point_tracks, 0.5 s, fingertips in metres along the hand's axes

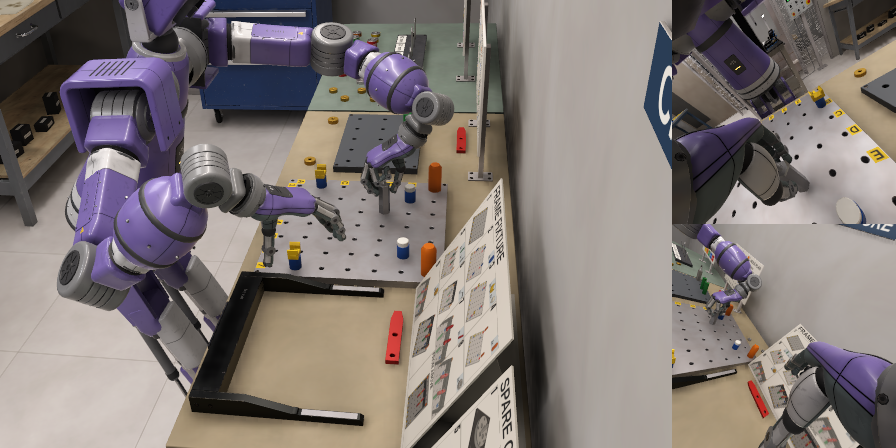R -56 31 1192, 21 77 60, 87 -43 24, 96, tips 15 -12 123, 21 106 124, 4 106 125, -13 107 122. L 109 -81 1666, 6 83 55, 100 -5 -2, 24, tips 16 -27 124, 24 -67 125, 6 -65 125, -10 -43 56. Base. Camera 924, -6 -83 -55
0: (281.0, 182.5, 1.120)
1: (267.6, 258.2, 1.178)
2: (331.4, 227.1, 1.206)
3 thumb: (0.015, -0.012, 0.123)
4 index: (0.021, 0.106, 0.124)
5 middle: (0.004, 0.106, 0.125)
6 ring: (-0.013, 0.107, 0.122)
10: (382.3, 139.4, 1.600)
11: (393.1, 186.6, 1.666)
12: (373.7, 187.6, 1.667)
13 thumb: (0.016, -0.027, 0.124)
14 index: (0.024, -0.067, 0.125)
15 middle: (0.006, -0.065, 0.125)
16 ring: (-0.010, -0.043, 0.056)
base: (0.000, 0.000, 0.000)

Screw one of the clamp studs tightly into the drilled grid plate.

0: (281.0, 182.2, 1.120)
1: (267.6, 258.0, 1.179)
2: (331.4, 226.9, 1.206)
10: (382.0, 139.6, 1.601)
11: (388.5, 182.0, 1.685)
12: (377.9, 192.7, 1.649)
13 thumb: (0.016, -0.023, 0.124)
14 index: (0.024, -0.069, 0.125)
15 middle: (0.006, -0.071, 0.125)
16 ring: (-0.010, -0.041, 0.065)
